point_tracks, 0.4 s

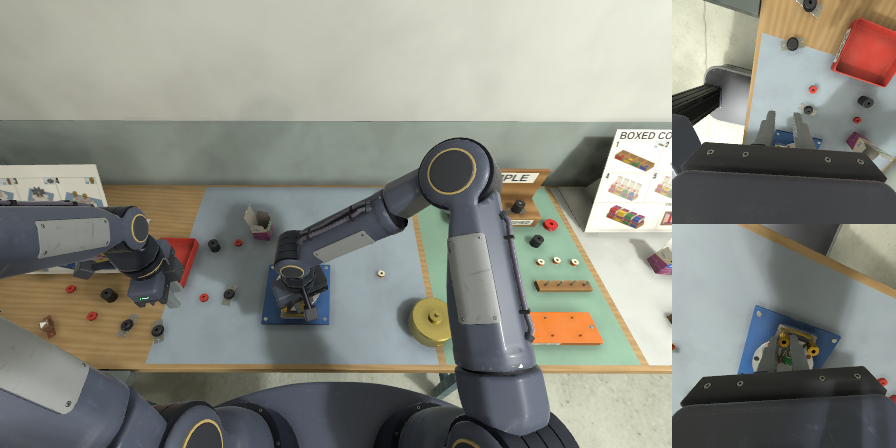R -77 193 768, 0 62 79, -90 34 -27, 16. L -327 144 653, 0 61 79, -17 -78 60, 24. Base. Head 0 52. Camera 1591, 0 -61 -79
0: (298.1, 279.9, 0.673)
1: (309.4, 300.9, 0.772)
2: (295.4, 307.0, 0.763)
10: (146.0, 264.0, 0.558)
11: (174.9, 284.5, 0.666)
12: (172.0, 304.5, 0.639)
base: (0.000, 0.000, 0.000)
head: (0.001, 0.908)

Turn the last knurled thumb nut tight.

0: (297.9, 279.3, 0.674)
1: (307.5, 306.4, 0.763)
2: (297.7, 300.5, 0.773)
10: (146.1, 264.2, 0.558)
11: (175.0, 284.6, 0.666)
12: (172.1, 304.7, 0.639)
